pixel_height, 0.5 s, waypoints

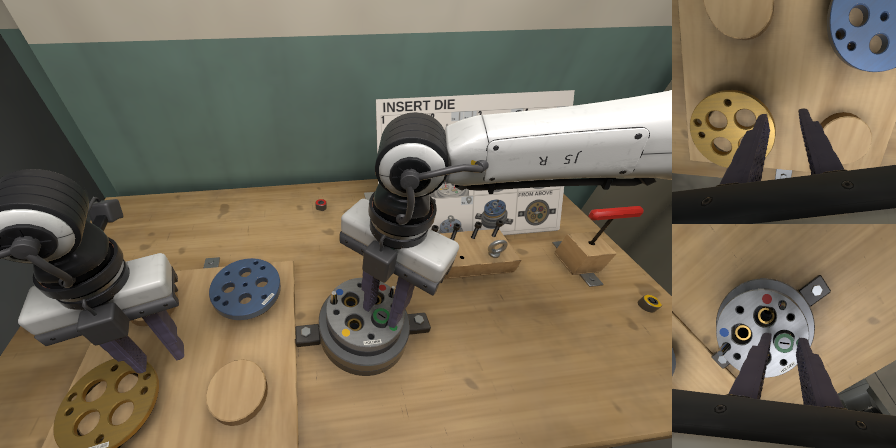R 69 410 254, 0 100 0, 79 0 -62, 32. L -247 432 195, 0 100 0, 93 0 37, 38. Base. Camera 502, 0 68 73, 100 0 0

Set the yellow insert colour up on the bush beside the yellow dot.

R438293114499547500510 L158354070
